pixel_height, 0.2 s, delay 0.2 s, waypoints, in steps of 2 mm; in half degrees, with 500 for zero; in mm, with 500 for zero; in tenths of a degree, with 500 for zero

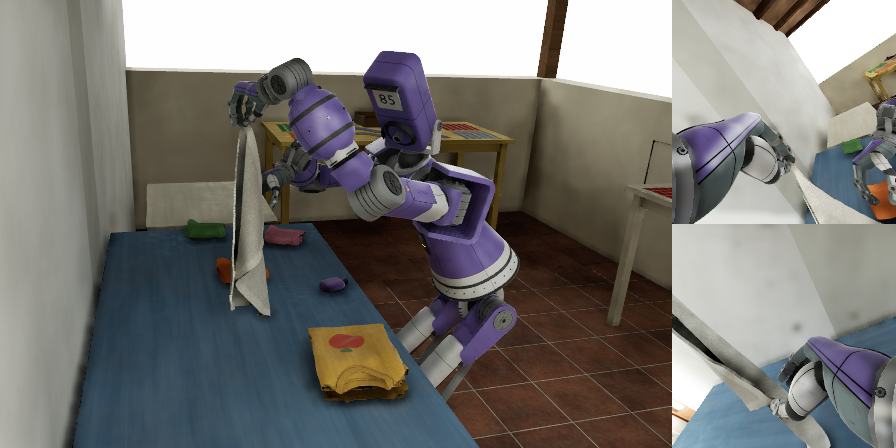R -169 474 1515, 15 44 -89, -99 9 -13, 26, tips 15 26 124, 21 67 125, 4 68 125, -12 68 122. L -195 238 1386, -32 87 38, 56 50 -66, 0, tips 14 -47 122, 25 -54 126, 5 -52 124, -13 -49 122. Base. Camera 1560, 1 32 95, 100 -5 0

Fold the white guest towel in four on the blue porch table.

R265209539500499500499t500501500i500500500m500499500r500500500 L245121661t505481490i495516493m500505497r500499500 B500500500
